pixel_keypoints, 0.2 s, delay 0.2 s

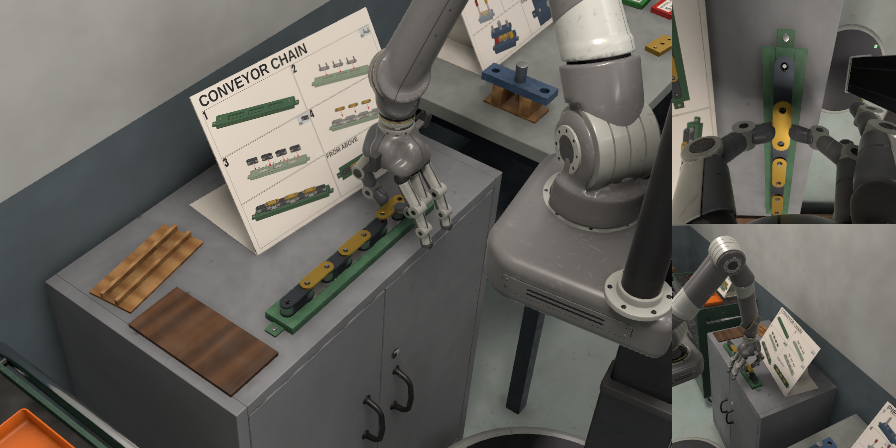R 100 -31 1752, 0 74 67, 78 42 -47, 16, tips 0 -23 159, 30 95 176, 0 16 161, -30 95 176. Base. Camera 1210, 0 -74 -67

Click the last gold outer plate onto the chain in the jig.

R557401504550477502559484506t500508496i500500499m500488493r500500500 B500500500
